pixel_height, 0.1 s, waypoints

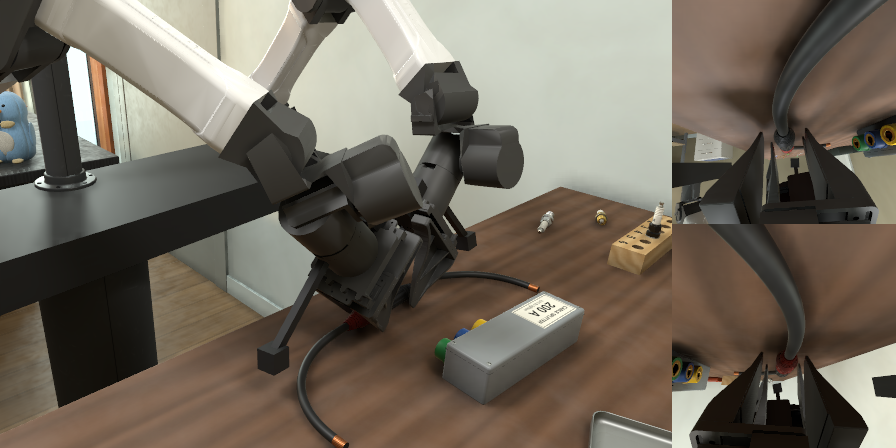R 47 346 556, 45 69 57, -75 -5 66, 46. L 92 346 611, -44 68 -58, 76 -6 -65, 46. Camera 360, 2 39 92, 100 -4 0

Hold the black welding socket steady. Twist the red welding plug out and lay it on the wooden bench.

R364314014499500501501 L398291014500500500501
